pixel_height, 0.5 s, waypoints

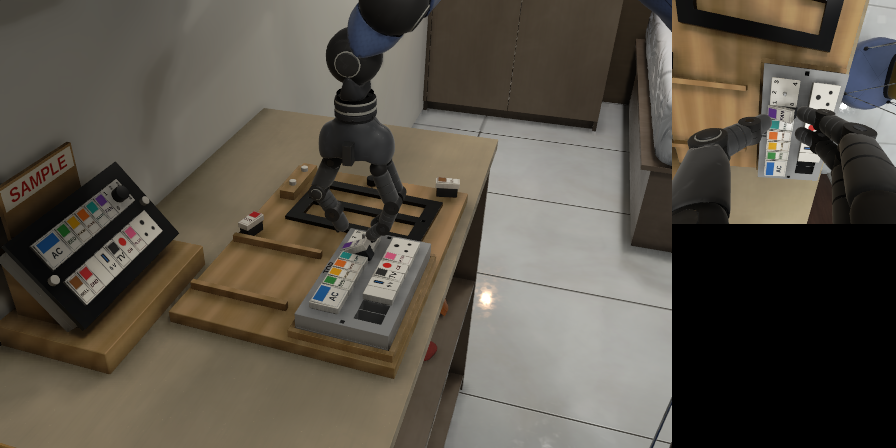R 29 571 903, 3 100 -1, 95 -3 -30, 32, tips 0 -28 176, 15 26 178, -15 27 178. Base. Camera 697, -1 54 84, 100 1 0

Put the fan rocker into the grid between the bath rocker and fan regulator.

R363222126487412488498t500501500i500499500m500499500 B500500500
